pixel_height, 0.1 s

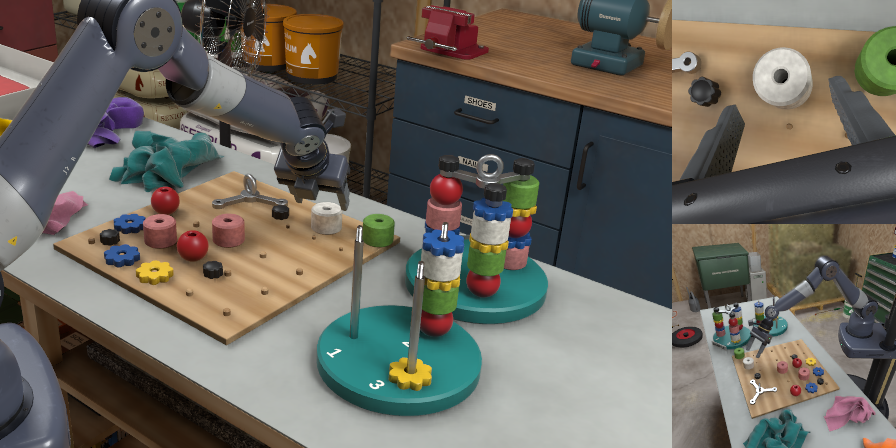R -1 631 1331, 18 80 58, 96 0 -29, 70. Base. Camera 719, 2 45 89, 100 -4 0

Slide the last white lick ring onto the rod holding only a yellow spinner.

R323206064 B500500500
